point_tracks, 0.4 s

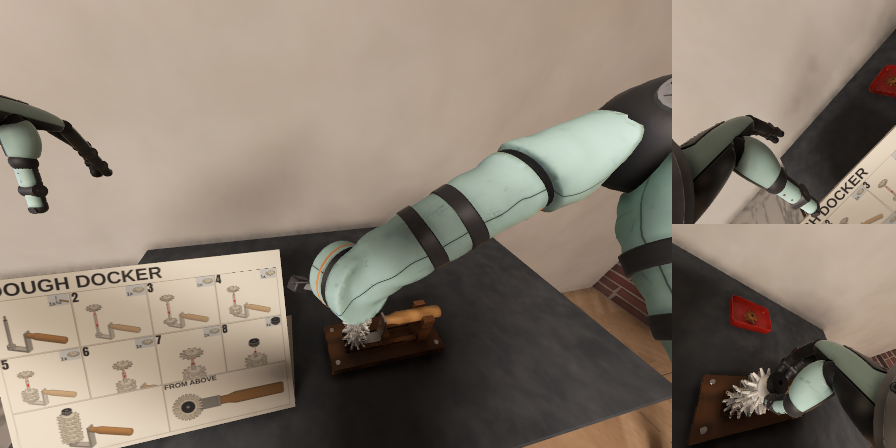R 45 154 426, -3 82 58, 46 -50 73, 29, tips 13 18 104, 20 60 105, 5 60 105. L -331 -50 283, -3 82 58, 14 57 -81, 81, tips 13 10 103, 18 -89 104, 3 -90 105. Base. Camera 529, 3 -82 -58
0: (365.5, 257.9, 0.357)
1: (353.4, 314.0, 0.408)
2: (363.4, 294.3, 0.444)
3: (0.013, 0.018, 0.104)
4: (0.020, 0.060, 0.105)
5: (0.005, 0.060, 0.105)
10: (-9.3, 68.0, 0.213)
11: (35.6, 203.8, 0.242)
12: (100.6, 168.5, 0.323)
13: (0.013, 0.010, 0.103)
14: (0.018, -0.089, 0.104)
15: (0.003, -0.090, 0.105)
base: (0.000, 0.000, 0.000)

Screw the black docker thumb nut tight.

0: (366.4, 257.4, 0.358)
1: (364.3, 315.4, 0.406)
2: (354.4, 293.1, 0.446)
4: (0.020, 0.061, 0.105)
5: (0.005, 0.061, 0.105)
10: (-7.7, 67.8, 0.213)
11: (36.8, 203.5, 0.242)
12: (101.5, 168.3, 0.323)
